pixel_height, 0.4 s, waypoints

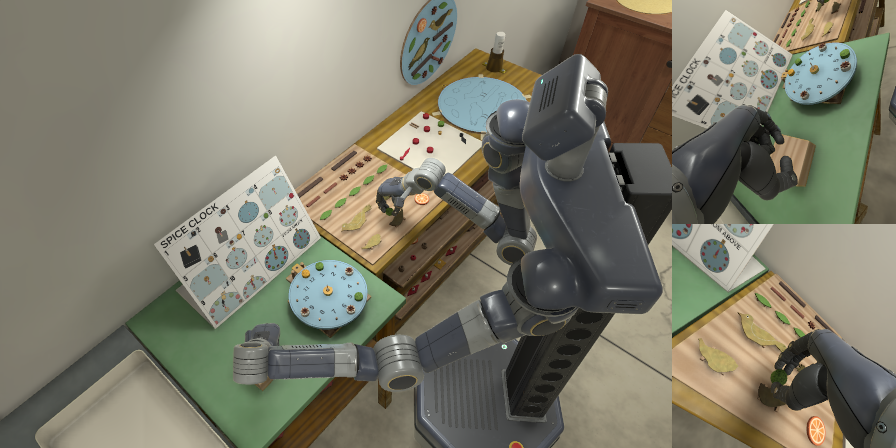R 84 1215 1037, 0 100 0, -78 0 62, 17, tips 16 31 124, 23 62 125, 6 63 125, -10 43 56, -22 42 51. L -216 1139 540, 0 100 0, 6 0 -100, 9, tips 17 -30 106, 18 -64 108, 7 -44 74, -10 -40 66, -21 -39 60. Base. Camera 1296, -5 77 63, 100 7 0

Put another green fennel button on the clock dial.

R370245087499500500485t501513496i499494498m500493497r500500500l500500500 L275354157500500500501t500500500i500500500m500500500r500500500l500500500 B500500500
